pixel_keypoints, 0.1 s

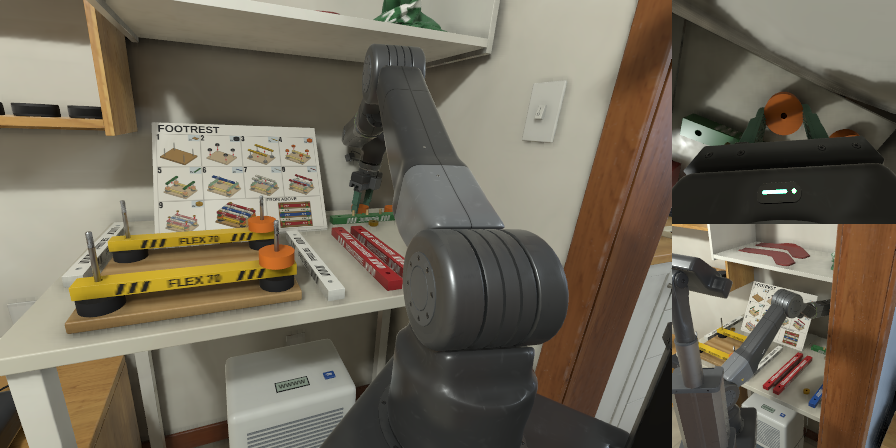R 80 -54 1058, -17 90 40, 65 -21 73, 49. Base. Camera 286, 4 -95 -30

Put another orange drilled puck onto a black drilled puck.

R533410472519466477530462471 B500500500
